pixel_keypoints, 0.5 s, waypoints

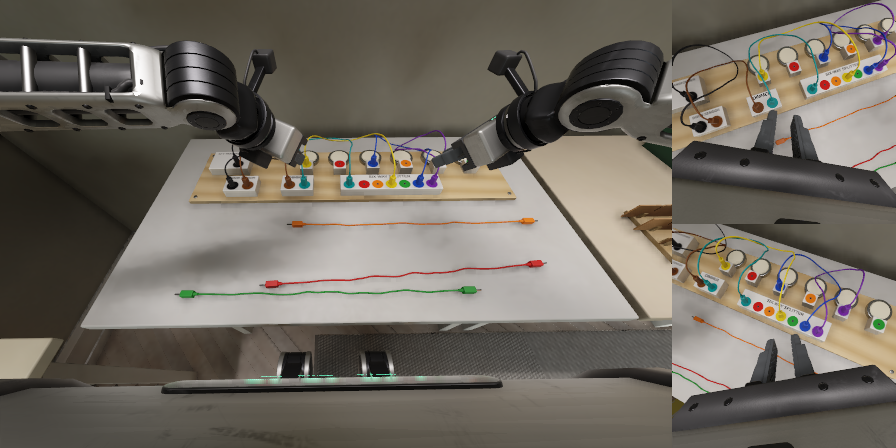R 206 -126 422, -30 4 95, 81 -53 27, 21. L -83 -131 427, 23 1 97, 86 46 -21, 21. Base. Head -1 55. Camera 464, 0 -57 -82

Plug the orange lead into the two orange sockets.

R699330529641419513651392521 L443330525464418506449392515 B500500500
